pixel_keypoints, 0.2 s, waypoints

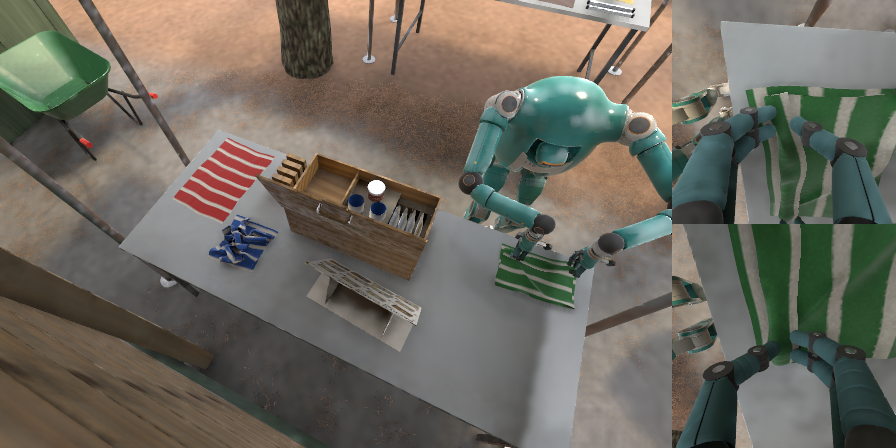R 745 115 1446, 4 48 88, -43 80 -42, 10, tips 0 -12 143, 12 14 145, -12 14 145. L 952 177 1408, 3 47 88, -43 80 -42, 14, tips 0 15 144, 12 -17 146, -12 -16 146. Base. Camera 1382, -3 -49 -87

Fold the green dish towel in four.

R686527496674538498672551495t500493502i500503501m500504501 L753552496734575494735561498t500504502i500499501m500498501 B499499500
